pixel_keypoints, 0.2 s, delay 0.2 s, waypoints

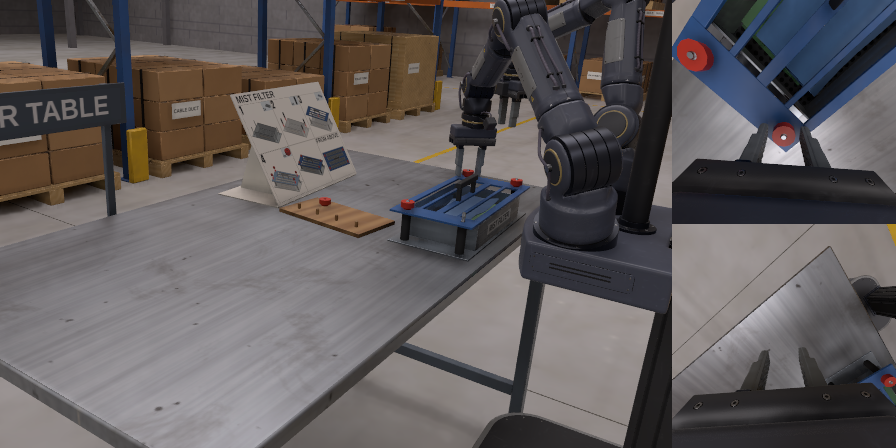R 497 -297 1834, -5 94 33, 39 32 -86, 39. L 349 -139 1667, -5 94 34, -99 0 -15, 42. Base. Camera 491, 5 -94 -33

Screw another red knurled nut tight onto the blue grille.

R675283500 L636353500621420500639420499 B500501500
